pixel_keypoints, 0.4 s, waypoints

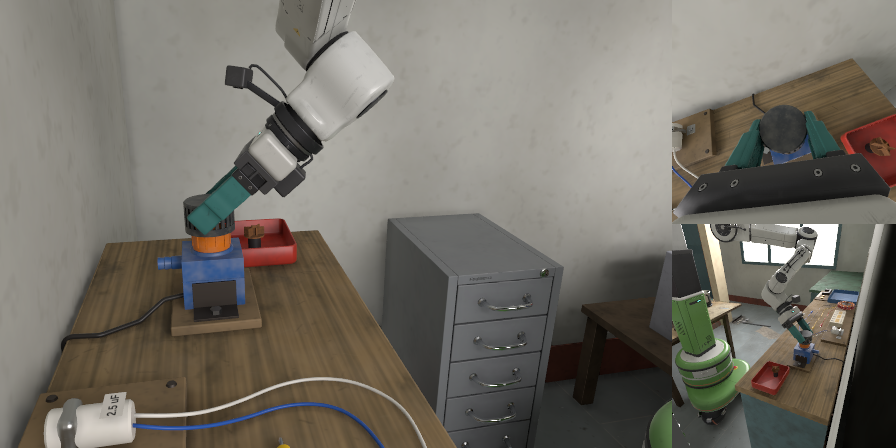R -150 -16 652, -75 64 19, -4 -32 95, 56. Camera 1100, 2 -95 -32

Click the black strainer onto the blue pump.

R448411513370524521380497506
